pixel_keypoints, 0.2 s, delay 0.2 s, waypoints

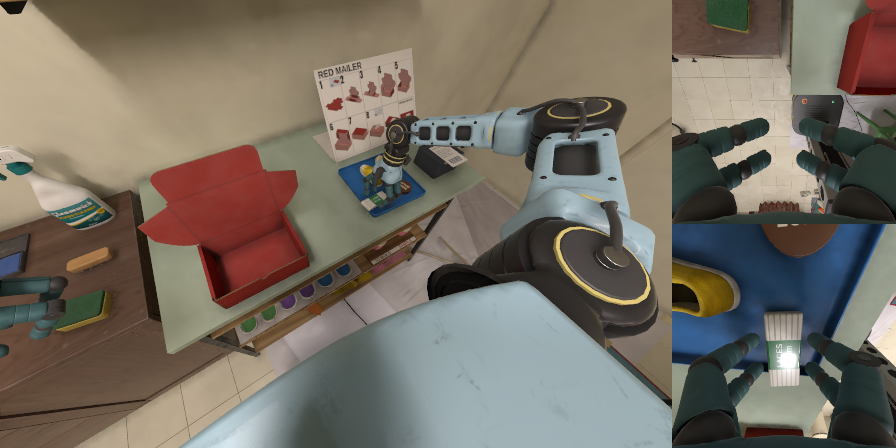R 137 -90 726, -15 64 75, 62 65 -43, 48, tips 19 -32 131, 19 32 131, -19 32 131, -19 -32 131. L -398 141 297, -2 57 82, 85 -42 31, 25, tips 19 20 110, 19 -20 109, -19 -20 109, -19 20 109. Base. Head -32 56. Camera 579, 3 -56 -82

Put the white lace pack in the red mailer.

R552416514534453510546469516t500500500i500499500m500499500r500500500 L100621499220645498181670503i500500500m500500500r500500500 B500500500 E501500
